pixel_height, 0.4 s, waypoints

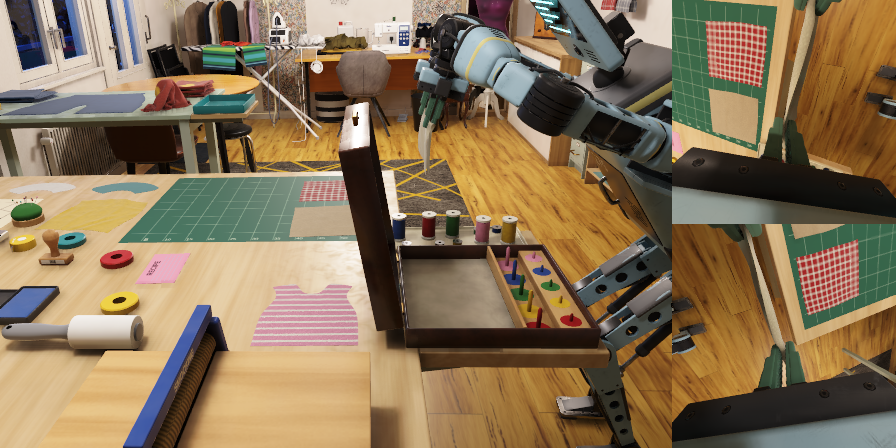R 224 323 1480, -28 96 4, -95 -29 9, 7. L 217 324 1348, -28 96 3, 95 28 -10, 6. Base. Camera 523, -1 40 92, 100 3 0

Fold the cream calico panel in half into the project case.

R426105211500497506500 L432117209501497506500 B500500500
